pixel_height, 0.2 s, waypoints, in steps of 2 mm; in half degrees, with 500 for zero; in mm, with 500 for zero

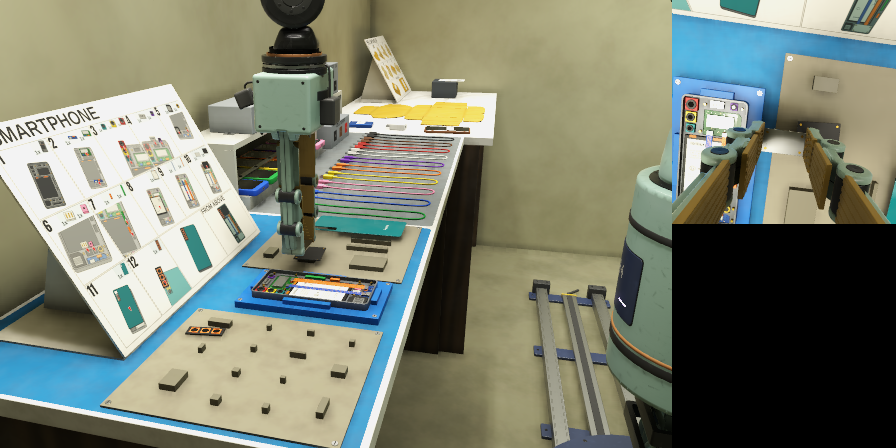R -59 317 825, -1 100 1, 26 -1 97, 44. Camera 1181, 0 35 94, 100 1 0

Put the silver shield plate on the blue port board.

R320239433499500499498
